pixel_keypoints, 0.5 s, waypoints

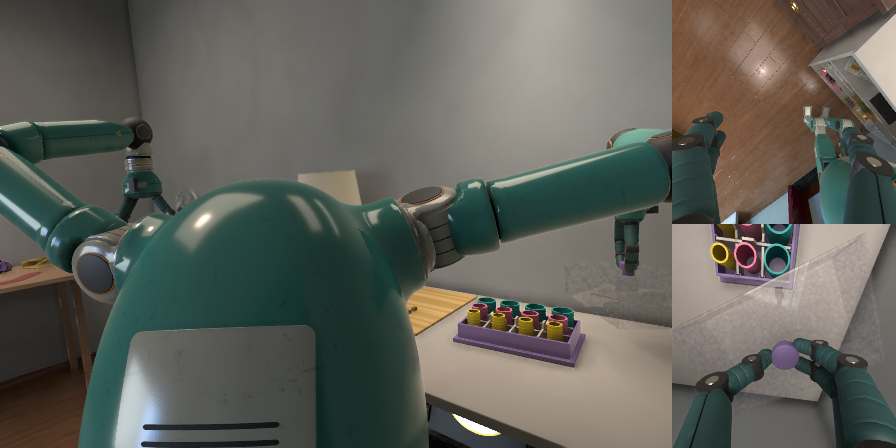R 600 79 808, 10 99 14, 50 -17 85, 20, tips 0 -19 145, 12 18 147, -12 18 146. L -445 24 935, 7 99 12, 99 -6 -8, 126, tips 0 75 145, 12 -74 147, -12 -74 147. Base. Camera 404, -7 -99 -12

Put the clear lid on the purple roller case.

R710473568714556575706552562t500525488i500479491m500481492 L307438500342511500284516500 B500500500
